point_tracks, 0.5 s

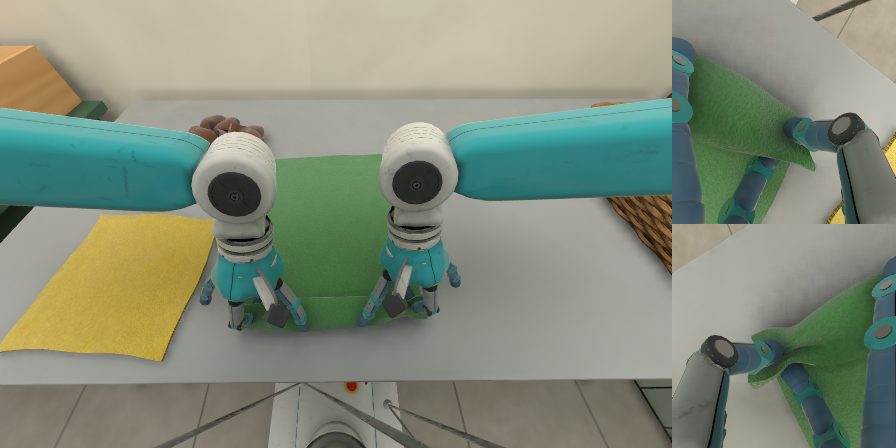R 114 114 358, 17 79 58, -32 -51 79, 2, tips 0 -11 121, 80 0 120, 0 5 118, -75 0 122. L -120 128 349, -13 81 58, -19 55 -81, 1, tips 0 9 121, 75 0 122, 0 -6 118, -75 0 122. Base. Head 0 54. Camera 395, 0 -58 -81
0: (412.7, 238.1, 0.288)
1: (415.5, 304.9, 0.349)
2: (406.9, 293.3, 0.367)
3: (0.000, -0.011, 0.121)
4: (0.080, 0.000, 0.120)
5: (0.000, 0.005, 0.118)
6: (-0.075, 0.000, 0.122)
10: (246.5, 249.6, 0.280)
11: (249.4, 317.1, 0.341)
12: (256.3, 304.7, 0.358)
13: (0.000, 0.009, 0.121)
14: (0.075, 0.000, 0.122)
15: (0.000, -0.006, 0.118)
16: (-0.075, 0.000, 0.122)
base: (0.000, 0.000, 0.000)
head: (-0.001, 0.950)

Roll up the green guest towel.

0: (397.9, 217.2, 0.328)
1: (412.0, 292.7, 0.359)
2: (405.3, 285.6, 0.378)
3: (0.000, 0.009, 0.107)
4: (0.084, 0.000, 0.117)
5: (0.000, -0.017, 0.100)
10: (258.7, 225.9, 0.320)
11: (251.9, 304.4, 0.350)
12: (257.6, 296.1, 0.369)
13: (0.000, -0.009, 0.108)
15: (0.000, 0.017, 0.100)
16: (-0.076, 0.000, 0.122)
